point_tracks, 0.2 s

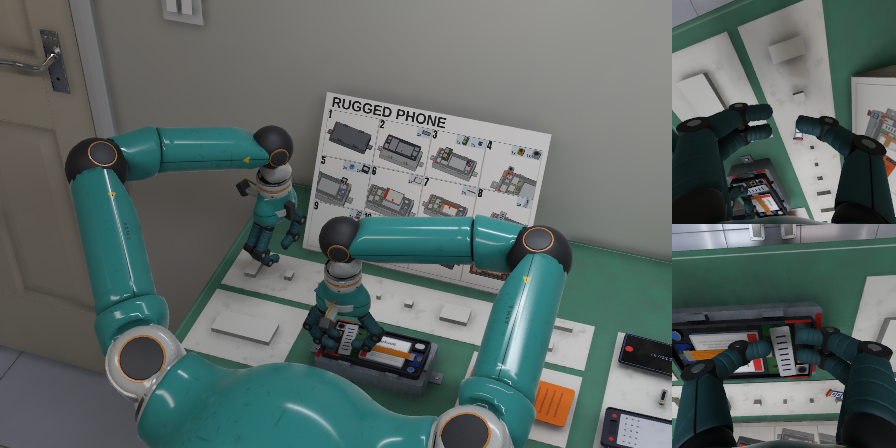R 14 203 1764, 2 76 65, -94 -21 27, 24, tips 0 -21 129, 12 20 131, -12 20 131. L -104 53 1894, 1 77 64, 64 -50 58, 23, tips 0 20 130, 12 -19 131, -12 -20 131. Base. Camera 1331, -2 -77 -64
0: (342.4, 292.5, 1.687)
1: (355.8, 347.3, 1.758)
2: (331.0, 341.1, 1.770)
3: (0.000, -0.021, 0.129)
4: (0.012, 0.020, 0.131)
5: (-0.012, 0.020, 0.131)
10: (274.0, 200.1, 1.818)
11: (285.2, 246.2, 1.907)
12: (269.1, 258.4, 1.882)
13: (0.000, 0.020, 0.130)
14: (0.012, -0.019, 0.131)
15: (-0.012, -0.020, 0.131)
base: (0.000, 0.000, 0.000)

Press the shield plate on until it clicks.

0: (342.4, 294.7, 1.690)
1: (355.8, 349.4, 1.761)
2: (331.0, 343.1, 1.773)
10: (274.1, 200.1, 1.818)
11: (285.3, 246.2, 1.907)
12: (269.2, 258.5, 1.882)
15: (-0.012, -0.019, 0.131)
